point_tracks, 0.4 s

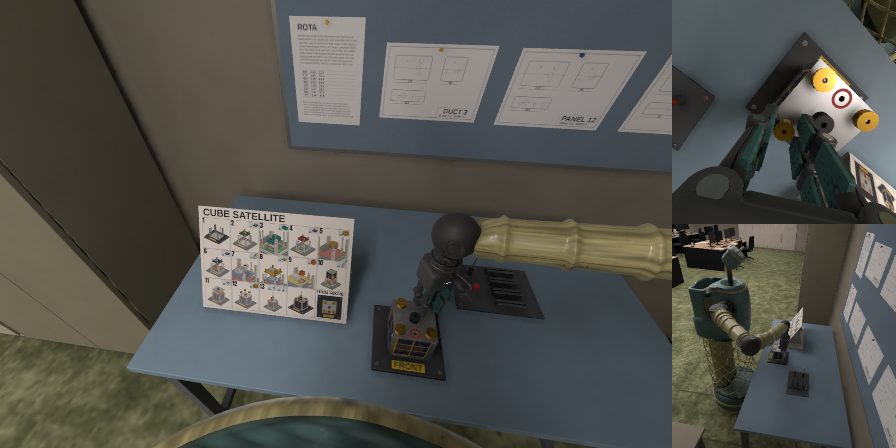R 224 190 689, 0 73 68, -96 18 -20, 27. Base. Camera 750, 0 -73 -68
0: (439.6, 270.6, 0.607)
1: (435.7, 298.9, 0.694)
2: (418.4, 303.4, 0.684)
base: (0.000, 0.000, 0.000)

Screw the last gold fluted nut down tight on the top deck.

0: (439.5, 271.8, 0.608)
1: (432.5, 299.9, 0.694)
2: (421.3, 303.8, 0.687)
